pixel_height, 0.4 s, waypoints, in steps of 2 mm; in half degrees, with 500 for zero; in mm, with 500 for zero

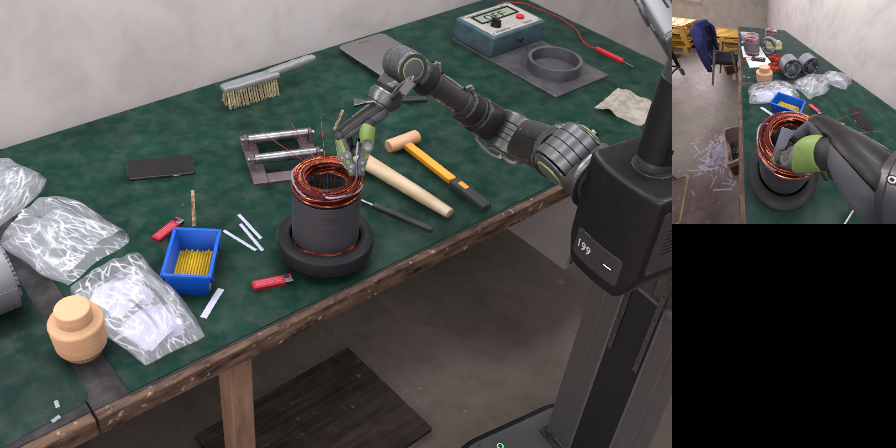R 70 888 1262, 14 85 -52, -99 17 1, 0, tips 22 45 113, 25 60 112, 6 54 112, -12 46 64, -26 44 58. Camera 1877, 2 63 78, 100 -3 0

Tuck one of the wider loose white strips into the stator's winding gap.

R357168494499500500500t502509497i500496499m500502501r500500501l500501500
